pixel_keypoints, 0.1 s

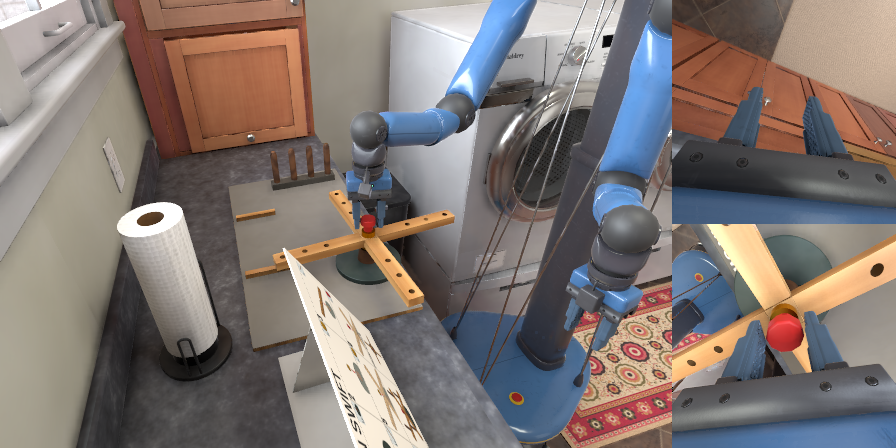R 76 -6 974, 5 82 56, -100 6 -1, 44. L 455 197 764, 2 85 53, 49 45 -75, 45. Base. Camera 683, -4 -82 -56

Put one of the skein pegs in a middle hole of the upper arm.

R530418493544484499518491489 L768583500 B500500500
